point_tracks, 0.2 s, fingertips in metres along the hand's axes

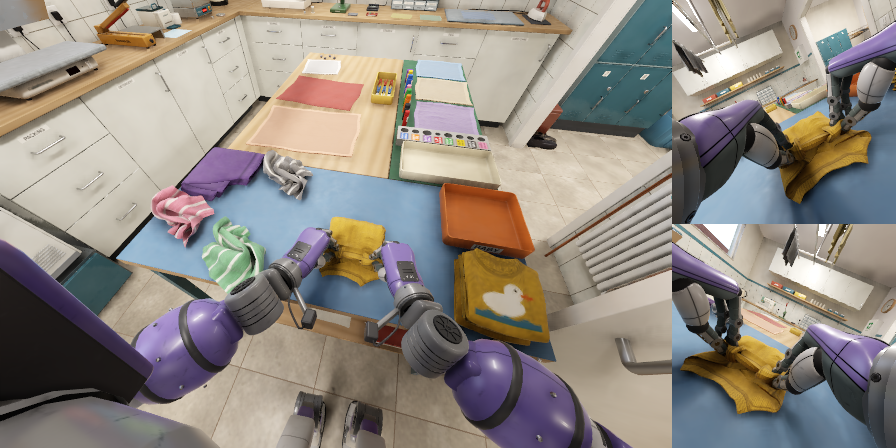R 95 80 518, -17 7 98, 4 -100 8, 0, tips 16 35 126, 25 49 125, 3 51 127, -13 47 121. L -9 62 529, 37 17 91, -31 95 -5, 2, tips 15 -37 125, 21 -53 126, 4 -54 126, -13 -47 121. Base. Camera 501, 0 -60 -80
0: (399.8, 262.7, 0.400)
1: (376.0, 261.8, 0.517)
2: (376.2, 253.1, 0.519)
3 thumb: (0.016, 0.035, 0.126)
4 index: (0.025, 0.049, 0.125)
5 middle: (0.003, 0.051, 0.127)
6 ring: (-0.013, 0.047, 0.121)
10: (306.4, 245.5, 0.420)
11: (329.6, 253.9, 0.529)
12: (332.5, 245.0, 0.530)
13 thumb: (0.015, -0.037, 0.125)
14 index: (0.021, -0.053, 0.126)
15 middle: (0.004, -0.054, 0.126)
16 ring: (-0.013, -0.047, 0.121)
base: (0.000, 0.000, 0.000)

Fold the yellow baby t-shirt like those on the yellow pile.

0: (395.3, 255.5, 0.408)
1: (372.9, 256.1, 0.525)
2: (373.1, 247.6, 0.527)
3 thumb: (0.017, 0.062, 0.115)
4 index: (0.020, 0.036, 0.119)
5 middle: (0.004, 0.042, 0.122)
10: (303.9, 238.8, 0.429)
11: (327.3, 247.9, 0.538)
12: (329.9, 239.9, 0.539)
13 thumb: (0.018, -0.063, 0.115)
14 index: (0.020, -0.037, 0.120)
15 middle: (0.005, -0.045, 0.122)
base: (-0.011, -0.008, 0.000)
